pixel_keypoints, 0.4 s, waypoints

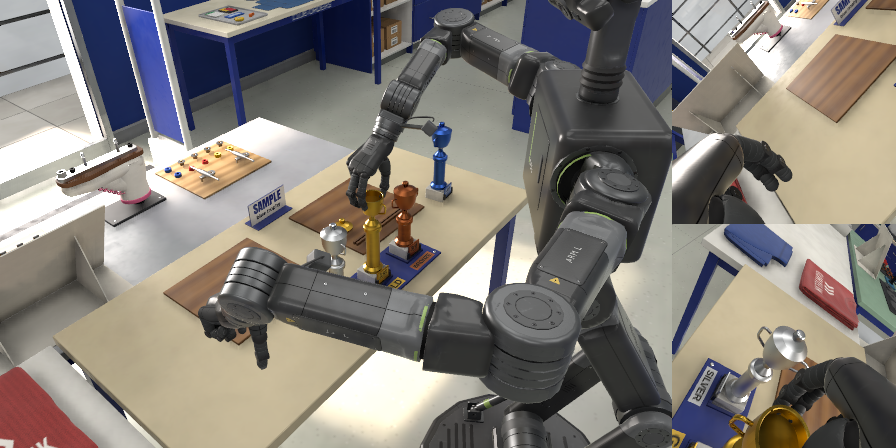R 80 -57 1266, 6 81 58, -76 41 -50, 46, tips 15 16 124, 24 77 126, 7 78 125, -10 42 56, -22 42 51. L -131 180 853, 5 82 57, 58 44 -69, 65, tips 15 -7 124, 24 -87 126, 6 -87 125, -10 -40 66, -21 -39 59. Base. Camera 926, -6 -82 -58

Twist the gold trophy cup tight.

R532389501546460486523461515t502522496i499489499m500488497r500500500l500500499 L400587500427704498398652502t500500500i500499500m500500500r500500499l500500498 B500500500
